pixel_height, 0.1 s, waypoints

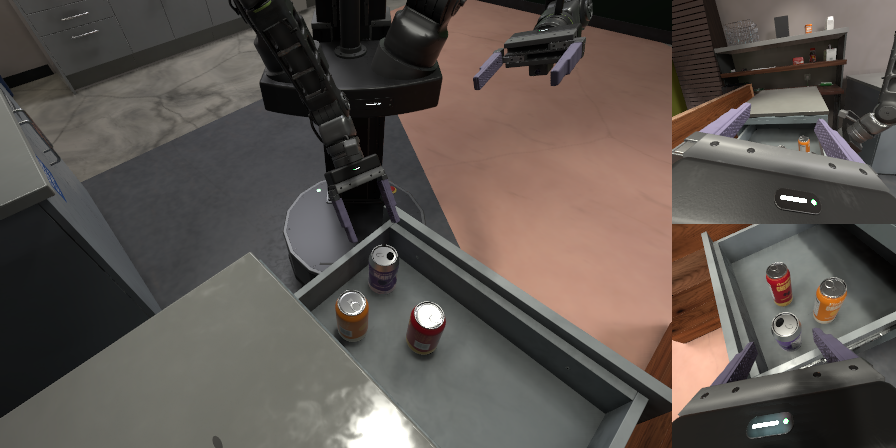R 49 572 493, 32 75 -58, -88 0 -48, 96. L 282 290 565, -62 7 -78, -72 33 61, 110. Camera 729, -4 75 66, 100 5 0

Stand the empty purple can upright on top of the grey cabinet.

R373228153500500500500 L514077438500500500500
